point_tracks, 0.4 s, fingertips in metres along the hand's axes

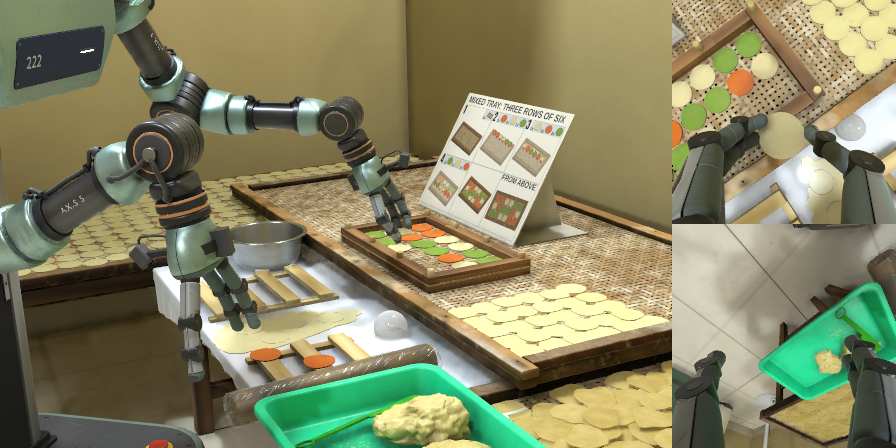R -133 137 1109, 24 95 21, 28 -27 92, 126, tips 0 -75 146, 12 74 147, -12 74 147. L 118 9 1794, 46 86 22, -25 36 -90, 43, tips 0 30 145, 12 -26 146, -12 -34 147. Base. Camera 653, -5 -96 -27
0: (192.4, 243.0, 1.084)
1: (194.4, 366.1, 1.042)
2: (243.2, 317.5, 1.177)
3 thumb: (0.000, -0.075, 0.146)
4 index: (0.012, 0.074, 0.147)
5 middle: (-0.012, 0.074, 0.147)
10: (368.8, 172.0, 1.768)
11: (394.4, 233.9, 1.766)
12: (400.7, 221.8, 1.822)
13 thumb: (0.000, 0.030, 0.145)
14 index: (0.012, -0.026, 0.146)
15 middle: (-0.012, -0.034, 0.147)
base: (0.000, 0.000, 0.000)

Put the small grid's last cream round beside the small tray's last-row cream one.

0: (192.6, 243.0, 1.084)
1: (194.5, 366.1, 1.042)
2: (243.3, 317.5, 1.177)
10: (380.5, 174.0, 1.846)
11: (407.4, 230.8, 1.856)
12: (408.9, 221.8, 1.900)
13 thumb: (0.000, 0.025, 0.144)
15 middle: (-0.012, -0.025, 0.146)
